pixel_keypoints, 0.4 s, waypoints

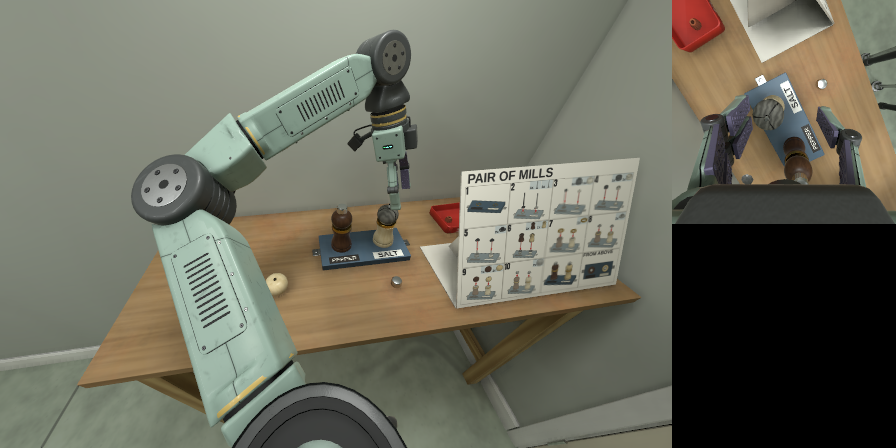R 138 -70 499, 26 78 56, -31 62 -72, 75. Base. Head -9 41. Camera 1340, 0 -75 -66

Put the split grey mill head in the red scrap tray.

R542408631554457608552491620 B500500500 E500500
